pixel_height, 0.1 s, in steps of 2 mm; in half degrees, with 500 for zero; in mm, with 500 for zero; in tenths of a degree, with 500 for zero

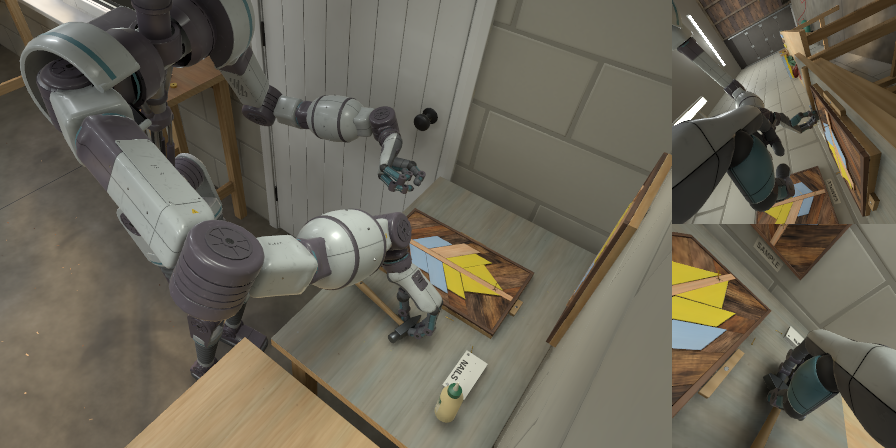R 206 1008 633, -13 98 -14, 78 1 -63, 14, tips 33 39 153, 34 75 155, 8 71 154. L 246 901 999, 72 13 -69, 67 15 73, 6, tips 24 -39 133, 26 -77 135, 9 -54 92. Base. Camera 1897, 2 73 69, 100 -3 0

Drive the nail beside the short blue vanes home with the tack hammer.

R409324442500500500487t497531488i498484494m499490495 L416185498t500500500i500500500m500500500 B500500500
